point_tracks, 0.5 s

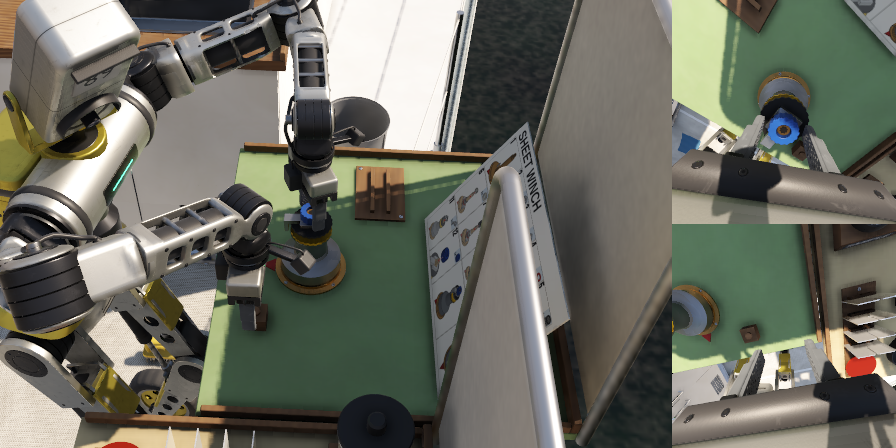R -129 124 1236, -3 67 74, -4 74 -67, 56. L -42 -22 1409, -3 67 74, 37 70 -61, 53. Base. Camera 1184, 3 -67 -74
0: (246.3, 253.5, 1.147)
1: (253.1, 284.3, 1.261)
2: (247.5, 324.8, 1.210)
10: (311.7, 159.9, 1.320)
11: (318.4, 224.9, 1.387)
12: (303.5, 195.9, 1.432)
base: (0.000, 0.000, 0.000)

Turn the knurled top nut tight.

0: (246.4, 253.8, 1.147)
1: (253.2, 284.5, 1.261)
2: (247.6, 325.0, 1.210)
10: (311.6, 159.9, 1.320)
11: (323.4, 223.0, 1.390)
12: (298.5, 197.9, 1.428)
